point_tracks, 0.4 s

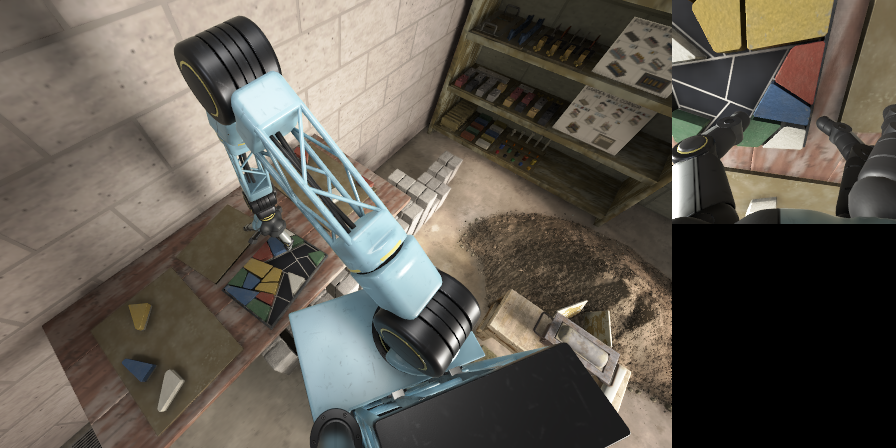R -235 59 1084, -1 51 86, -84 -47 27, 92, tips 0 -59 176, 30 124 157, 0 56 178, -30 125 157. Base. Camera 1024, 0 -52 -85
0: (269.0, 222.5, 0.981)
1: (286.4, 245.2, 1.069)
2: (263.9, 231.3, 1.099)
3: (0.000, -0.059, 0.176)
4: (0.030, 0.124, 0.157)
5: (0.000, 0.056, 0.178)
6: (-0.030, 0.125, 0.157)
base: (0.000, 0.000, 0.000)

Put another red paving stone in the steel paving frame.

0: (273.3, 198.2, 0.985)
1: (284.6, 227.1, 1.064)
2: (270.8, 206.9, 1.110)
4: (0.030, 0.125, 0.157)
6: (-0.030, 0.124, 0.157)
